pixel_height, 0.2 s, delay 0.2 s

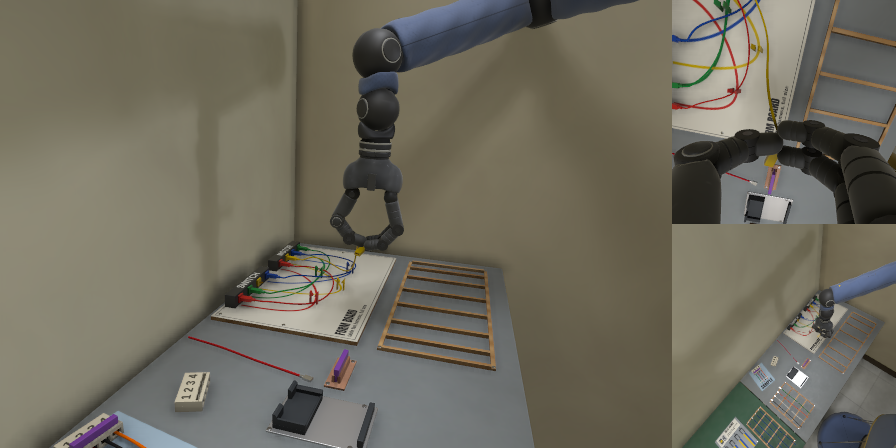R 73 289 866, -2 100 -1, 99 2 -13, 0, tips 0 -13 158, 15 2 160, -15 4 160. Base. Camera 446, 1 27 96, 100 -4 0

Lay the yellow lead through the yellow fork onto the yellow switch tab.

R342236173499564499500t500503498i500496498m500497498 B500500500
